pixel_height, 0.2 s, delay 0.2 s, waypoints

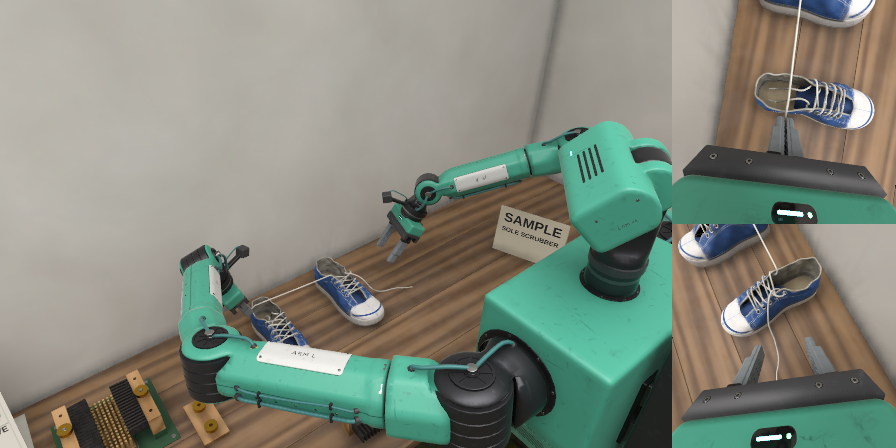R 108 944 1166, -51 85 -14, -32 -3 95, 61. L -255 962 968, 33 91 23, 57 0 -82, 2. Base. Camera 1073, -2 59 81, 100 3 0

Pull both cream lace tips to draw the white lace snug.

R416274042494518511507 L246310108501501500498 B500500500
